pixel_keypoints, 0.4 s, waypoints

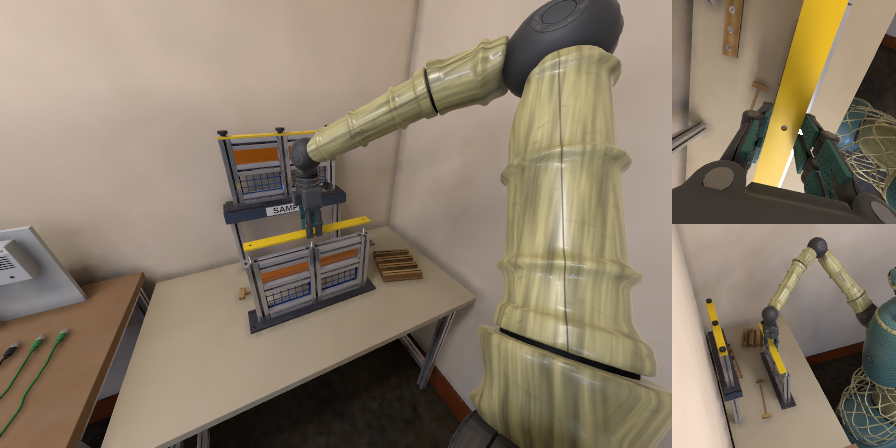R -78 14 717, 1 86 50, 41 46 -79, 38. Base. Head -31 30. Camera 679, 0 -87 -50

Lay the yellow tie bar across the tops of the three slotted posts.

R472462479472509476477519486 B500500500
